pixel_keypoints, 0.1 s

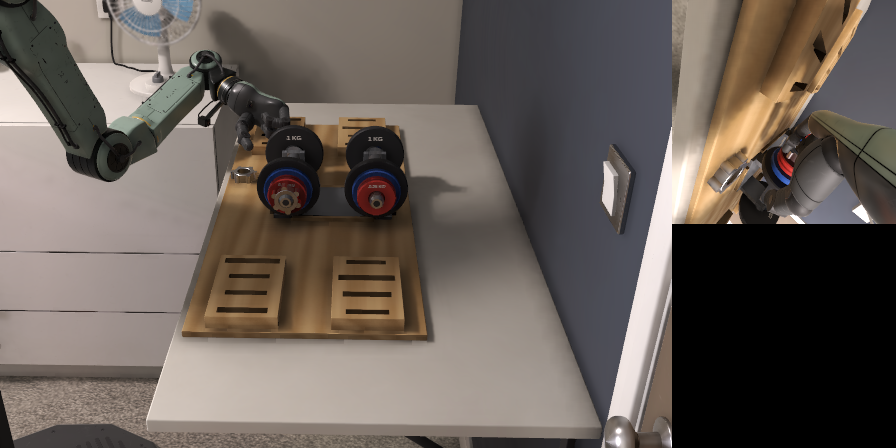R -138 -158 1663, 16 67 -73, 94 11 32, 44, tips 19 13 148, 22 100 151, 8 53 89, -14 48 80. Base. Camera 738, 1 -88 -48

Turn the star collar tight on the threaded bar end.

R429334499419380499451387500t500499500i494514498m500500500r500500499 B500500500
